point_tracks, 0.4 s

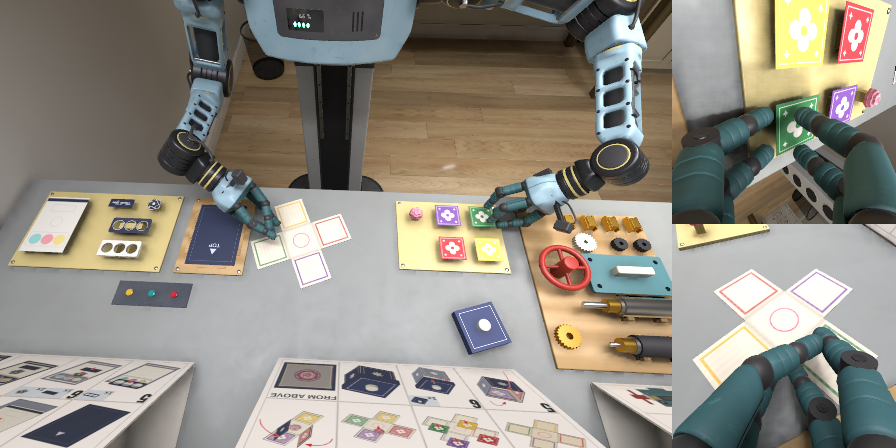R -137 -6 712, 73 60 34, -43 78 -45, 0, tips 19 22 123, 19 32 139, -19 11 139, -19 -11 139. L 348 -21 718, -60 37 71, -80 -33 -51, 16, tips 19 16 131, 19 -16 131, -19 -16 131, -19 16 131. Base. Camera 1445, 0 -50 -87
0: (224.2, 185.0, 0.672)
1: (273.6, 216.8, 0.717)
2: (268.8, 224.0, 0.708)
3: (0.019, 0.022, 0.123)
4: (0.019, 0.032, 0.139)
5: (-0.019, 0.011, 0.139)
6: (-0.019, -0.011, 0.139)
10: (554.9, 188.6, 0.633)
11: (490.9, 210.3, 0.709)
12: (500.1, 216.0, 0.727)
13: (0.019, 0.016, 0.131)
14: (0.019, -0.016, 0.131)
15: (-0.019, -0.016, 0.131)
16: (-0.019, 0.016, 0.131)
base: (0.000, 0.000, 0.000)

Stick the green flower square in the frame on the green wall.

0: (237.4, 190.7, 0.666)
1: (286.2, 222.5, 0.711)
2: (281.6, 229.8, 0.702)
3: (0.019, 0.028, 0.118)
4: (0.019, 0.022, 0.138)
5: (-0.019, 0.009, 0.139)
6: (-0.019, -0.010, 0.139)
10: (552.1, 187.5, 0.631)
11: (490.2, 210.7, 0.711)
12: (495.8, 214.2, 0.722)
13: (0.019, 0.006, 0.131)
14: (0.019, -0.011, 0.131)
15: (-0.019, -0.011, 0.131)
16: (-0.019, 0.008, 0.131)
